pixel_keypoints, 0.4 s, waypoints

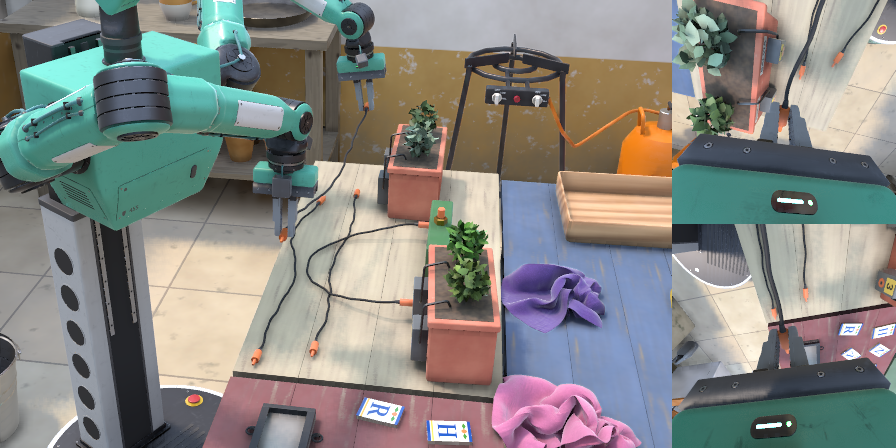R -94 9 1640, -4 93 37, 99 9 -12, 13. L 73 -289 2161, 13 86 48, -98 5 18, 13. Base. Camera 1066, 1 -87 -50

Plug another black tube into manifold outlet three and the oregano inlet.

R449414501443506500453507501 L523251501524322500533321501 B500500500
